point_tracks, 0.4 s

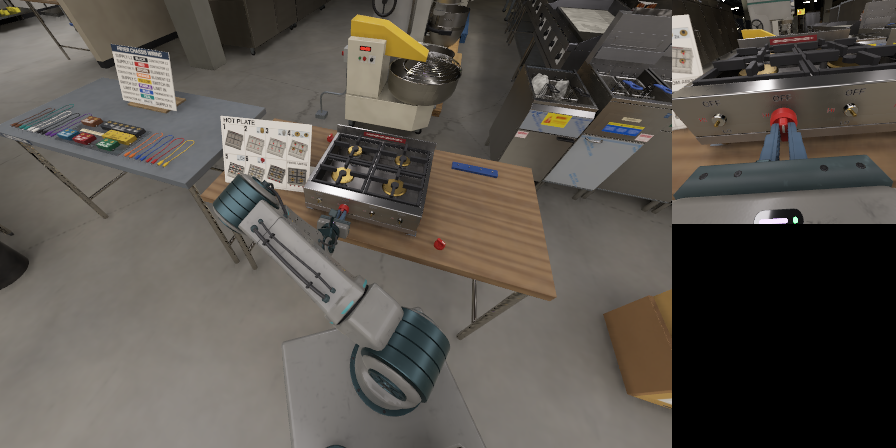R 21 -40 977, 31 -51 80, 94 26 -21, 11. Base. Head -14 52. Camera 849, 0 -62 -78
0: (330.3, 229.2, 0.881)
1: (336.8, 211.8, 0.980)
2: (344.3, 213.7, 0.974)
base: (0.000, 0.000, 0.000)
head: (-0.244, 0.902)

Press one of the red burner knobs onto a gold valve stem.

0: (331.0, 227.4, 0.886)
1: (338.5, 210.6, 0.984)
2: (343.5, 211.8, 0.980)
head: (-0.246, 0.902)
